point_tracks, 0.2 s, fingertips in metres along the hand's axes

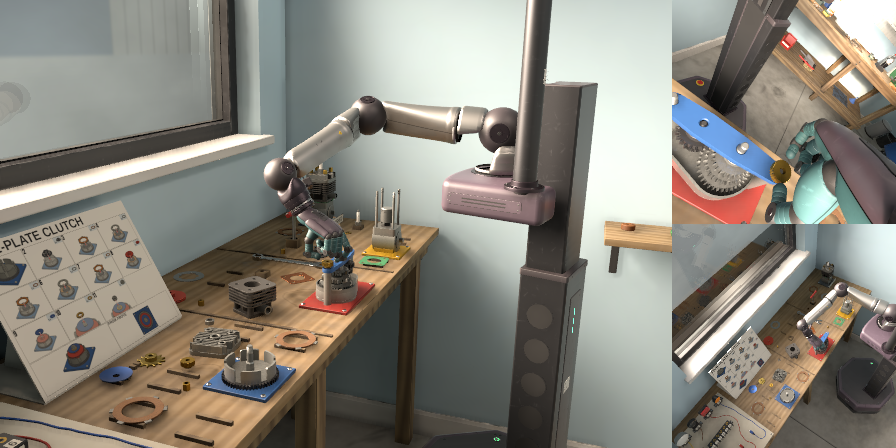R -21 92 1599, -2 97 25, 94 10 -31, 20, tips 17 22 106, 17 71 108, 6 43 74, -10 40 65, -22 40 58. Base. Camera 618, 1 -97 -26
0: (326.8, 212.7, 1.568)
1: (318.3, 260.9, 1.605)
2: (334.0, 262.8, 1.592)
3 thumb: (0.017, 0.022, 0.106)
4 index: (0.017, 0.071, 0.108)
5 middle: (0.006, 0.043, 0.074)
6 ring: (-0.010, 0.040, 0.065)
7 little: (-0.022, 0.040, 0.058)
base: (0.000, 0.000, 0.000)

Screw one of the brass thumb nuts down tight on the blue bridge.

0: (327.8, 212.8, 1.567)
1: (318.9, 262.5, 1.593)
2: (335.2, 261.2, 1.604)
7 little: (-0.021, 0.040, 0.059)
